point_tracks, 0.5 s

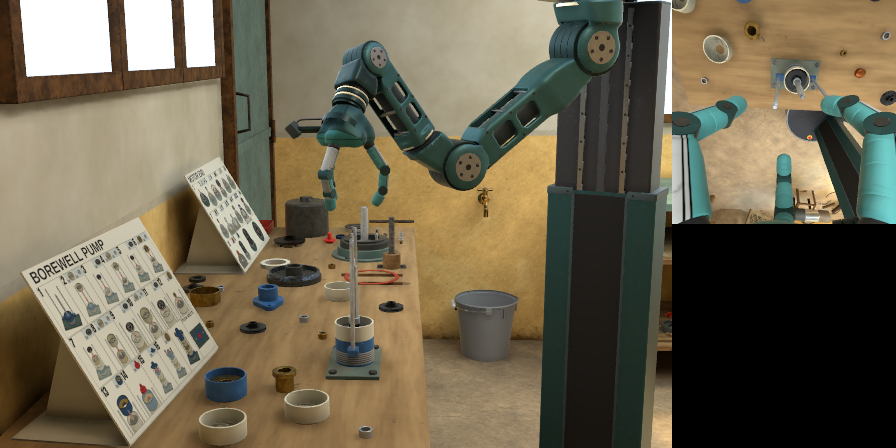R 19 -46 1447, 1 98 20, 52 -18 83, 86, tips 0 -52 152, 45 26 153, -44 26 153. Base. Camera 565, -2 -98 -20
0: (344.9, 128.0, 1.422)
1: (329.6, 201.5, 1.402)
2: (360.7, 192.2, 1.491)
3: (0.000, -0.052, 0.152)
4: (0.045, 0.026, 0.153)
5: (-0.044, 0.026, 0.153)
base: (0.000, 0.000, 0.000)

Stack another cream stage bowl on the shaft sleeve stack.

0: (331.8, 177.7, 1.343)
1: (318.2, 256.8, 1.320)
2: (346.8, 242.8, 1.414)
5: (-0.045, 0.026, 0.153)
